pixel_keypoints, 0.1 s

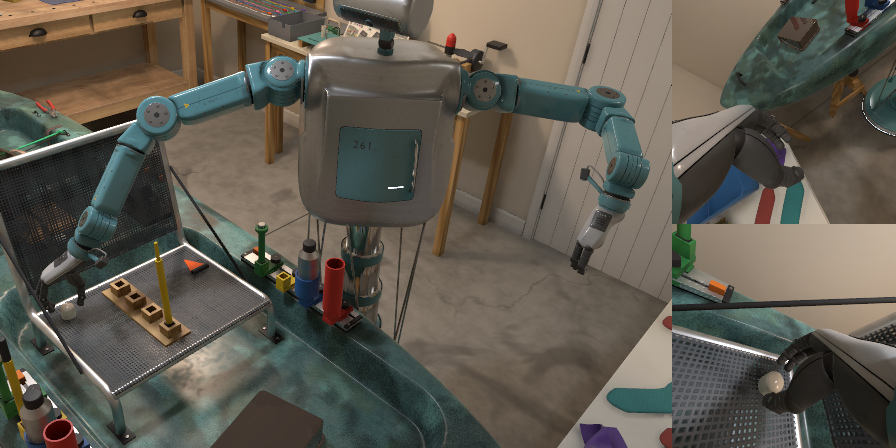R -643 188 1500, -2 85 52, -95 14 -27, 48, tips 15 15 125, 24 78 126, 6 78 126. L 564 78 1428, 13 66 74, 60 -64 47, 40, tips 15 -19 124, 24 -74 125, 6 -74 126. Base. Camera 1066, 6 -83 -55

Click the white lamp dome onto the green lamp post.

R221563505247620505216627505t500500500i500500500 L755497500750539499742562501t500499500i500500500m500501500
